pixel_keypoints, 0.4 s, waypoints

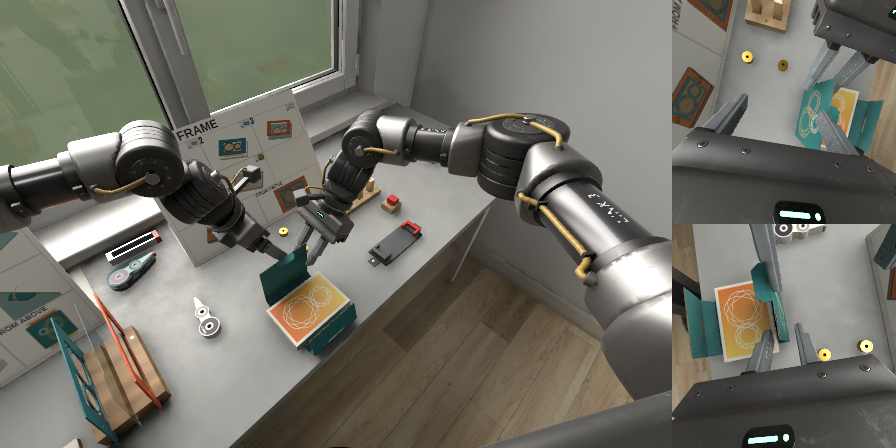R -67 65 684, -47 80 37, -68 -59 43, 30. L -146 33 655, 32 38 87, 69 54 -49, 96. Base. Camera 638, 0 -68 -74

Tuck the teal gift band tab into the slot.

R520480493507569481479529506 L394488500446547500414500500 B500500500
